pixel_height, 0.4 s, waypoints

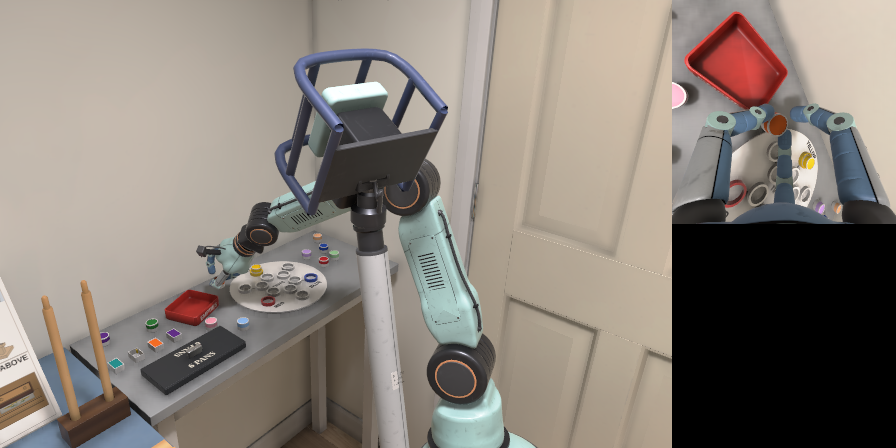R -299 706 1208, -56 74 37, 19 -33 93, 26, tips 0 -21 146, 15 8 145, -20 13 147. Base. Camera 787, 0 42 91, 100 0 0

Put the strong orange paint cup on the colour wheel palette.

R240268072500513500486t500504499i500500500m504496498 B500500500
